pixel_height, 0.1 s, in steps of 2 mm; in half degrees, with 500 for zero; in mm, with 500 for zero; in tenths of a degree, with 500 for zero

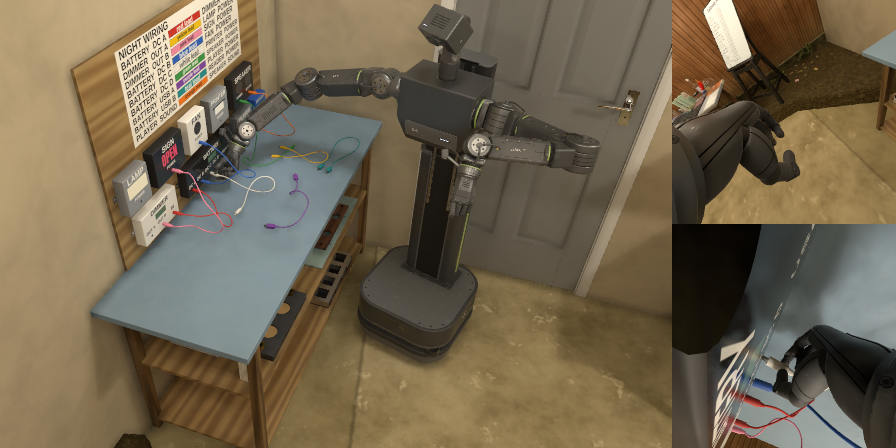R -407 1280 1807, -61 17 -77, 11 98 13, 0, tips 14 30 90, 15 48 92, 6 38 53, -8 36 47, -18 35 43. L 354 1058 1332, -13 99 3, 23 0 97, 12, tips 14 -22 91, 14 -57 91, 5 -36 62, -8 -34 56, -18 -33 50. Base. Camera 2120, 2 64 77, 100 -3 0

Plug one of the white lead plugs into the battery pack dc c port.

R214174421498500501500t505523484i506477481m500500500r500500500l500500500 L450213531500500500501t500500500i500500500m499500500r500499500l500500500 B500500500
